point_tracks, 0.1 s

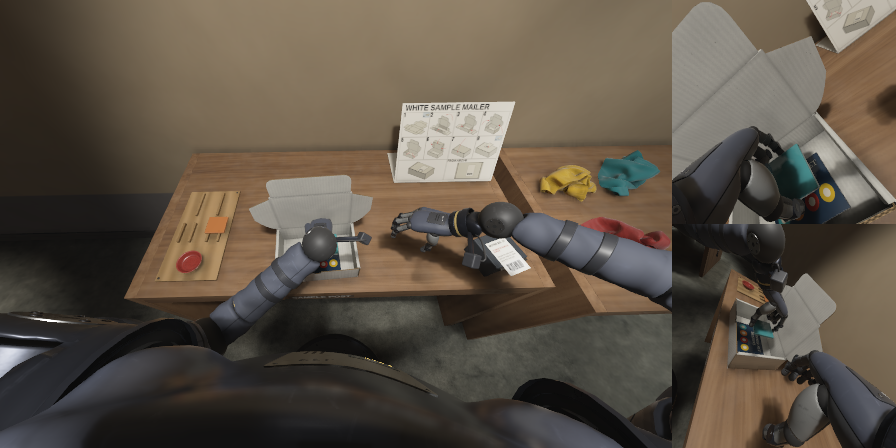R 203 46 621, -12 48 87, -86 -48 15, 72, tips 15 3 124, 21 90 126, 4 90 126, -12 92 121, -27 93 108. L -30 59 691, 0 54 84, 10 84 -54, 45, tips 15 -5 125, 14 -84 125, 6 -45 63, -10 -43 56, -22 -42 51. Base. Head 8 57. Camera 720, 0 -54 -84
0: (429.3, 218.1, 0.517)
1: (423.5, 248.1, 0.615)
2: (393.3, 231.6, 0.628)
3: (0.015, 0.003, 0.124)
4: (0.021, 0.090, 0.126)
5: (0.004, 0.090, 0.126)
6: (-0.012, 0.092, 0.121)
7: (-0.027, 0.093, 0.108)
10: (323.7, 220.8, 0.590)
11: (326.1, 251.7, 0.673)
12: (324.6, 233.2, 0.708)
13: (0.015, -0.005, 0.125)
14: (0.014, -0.084, 0.125)
15: (0.006, -0.045, 0.063)
16: (-0.010, -0.043, 0.056)
17: (-0.022, -0.042, 0.051)
base: (0.000, 0.000, 0.000)
head: (0.141, 1.001)

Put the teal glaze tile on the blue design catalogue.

0: (429.1, 218.2, 0.517)
1: (423.2, 248.1, 0.614)
2: (393.1, 231.7, 0.628)
5: (0.004, 0.090, 0.125)
7: (-0.028, 0.092, 0.108)
10: (326.1, 220.7, 0.590)
11: (328.1, 249.2, 0.677)
12: (326.9, 235.2, 0.704)
13: (0.015, -0.027, 0.124)
14: (0.017, -0.064, 0.123)
16: (-0.011, -0.042, 0.056)
